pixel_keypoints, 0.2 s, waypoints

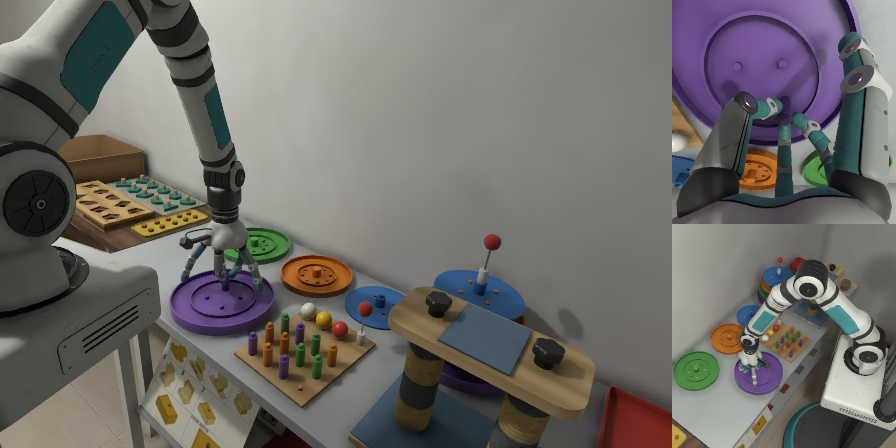R -263 124 966, -9 91 40, 9 -40 91, 17, tips 0 -17 145, 89 -29 145, 11 13 146, -8 13 145, -89 -29 145. Base. Camera 583, 9 -91 -40

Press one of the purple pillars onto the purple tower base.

R389502495387577492393563499t500498499i500500500m500502499r498502501l500500500 B500500500
